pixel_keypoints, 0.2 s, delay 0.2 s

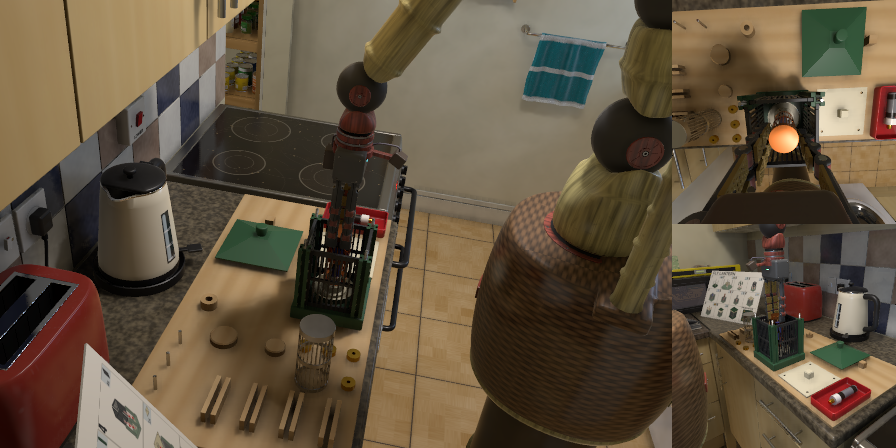R 10 11 1181, -11 84 54, 17 -52 84, 43. Camera 1738, 11 -84 -54

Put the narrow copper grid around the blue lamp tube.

R512431505501527508506504502
